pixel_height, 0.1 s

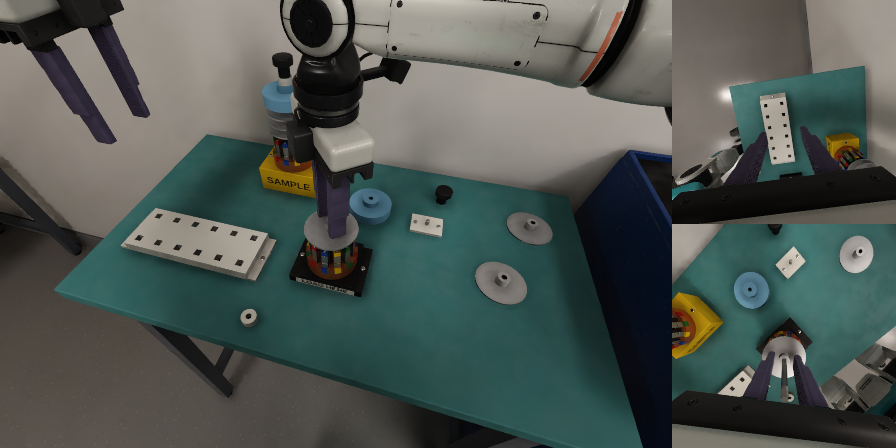R -7 337 307, 0 100 0, 39 0 -92, 34. L -302 235 401, 0 100 0, 27 0 96, 60. Base. Head 5 49. Camera 462, 0 75 66, 100 0 0

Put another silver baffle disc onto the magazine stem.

R330195170500500500500 L120120227500500500500 B500500500
